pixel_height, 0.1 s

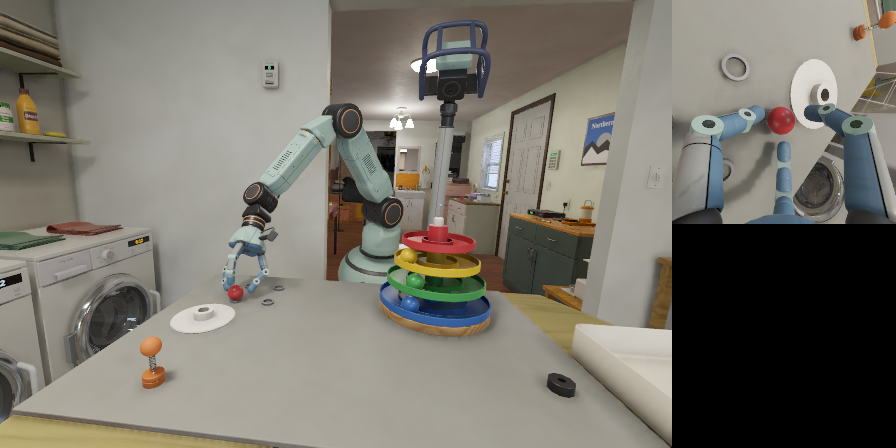R -234 273 695, -9 77 -63, -91 -32 -27, 52, tips 0 -34 146, 30 17 147, -30 17 147. Base. Camera 321, 0 17 99, 100 -2 0

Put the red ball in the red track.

R235289036500500500491t500505500i496498500m504498500
